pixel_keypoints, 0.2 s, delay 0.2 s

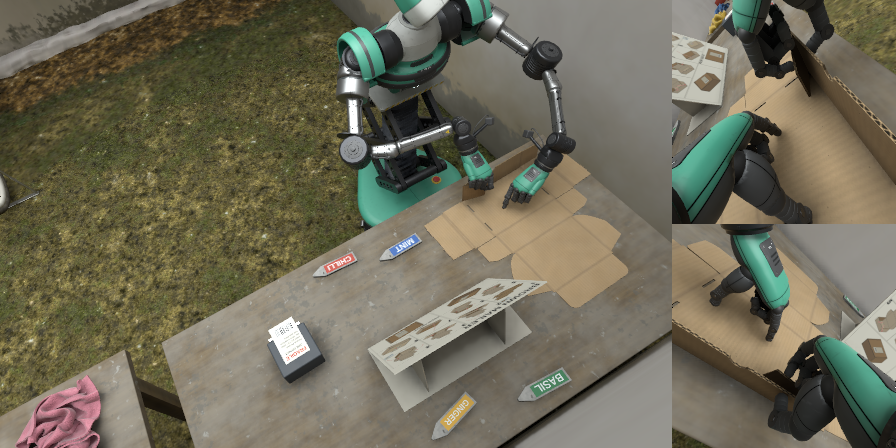R 467 -129 1453, 12 52 84, 50 70 -51, 11, tips 17 27 106, 18 63 107, 6 43 69, -10 40 62, -21 40 56. L 598 -89 1457, 14 54 83, 83 -52 21, 70, tips 15 11 122, 15 -103 124, 6 -44 74, -10 -40 67, -21 -39 60. Base. Camera 2049, -13 -53 -84

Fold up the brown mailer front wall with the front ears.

R647407501639438499643445503t501501500i500499500m500500499r500501498l500500498 L685430514686453512669471516t500496501i504512503m500500500r500500500l500500500 B500500500
